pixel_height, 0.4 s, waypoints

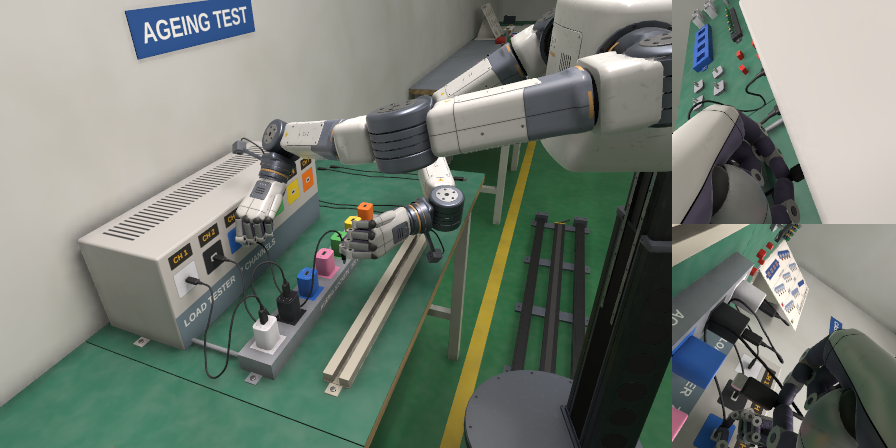R -26 462 759, -95 11 29, -29 0 -96, 0, tips 17 37 107, 19 52 109, 7 45 62, -10 44 55, -22 42 51. L -202 481 800, -10 99 -1, 42 5 91, 0, tips 17 -40 106, 19 -54 108, 7 -45 62, -11 -43 56, -22 -42 51. Base. Camera 608, -3 49 87, 100 7 0

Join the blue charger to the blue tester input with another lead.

R338241146t502512493i503488491m500500500r500500499l500500500 L248241128500500500500t503485490i503515490m500500500r501500500l501500500 B500500500
